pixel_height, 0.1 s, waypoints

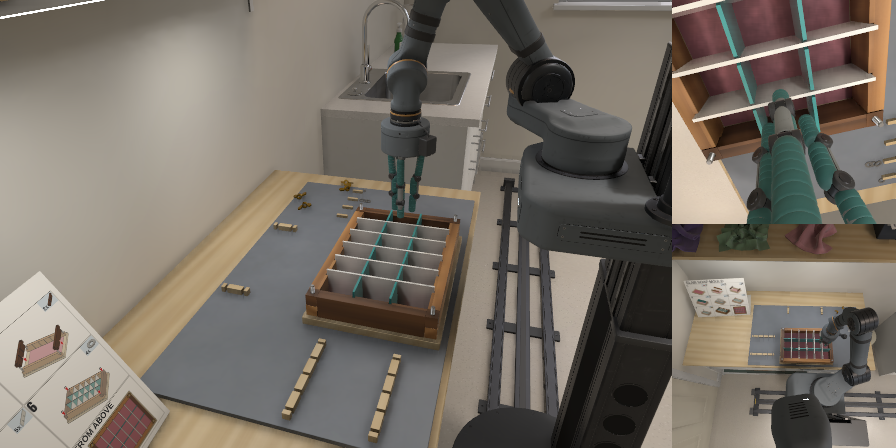R 132 540 993, 0 100 -1, -98 0 -21, 29. Base. Camera 671, -2 50 86, 100 3 0

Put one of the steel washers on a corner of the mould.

R402206130501500500500 B500469500
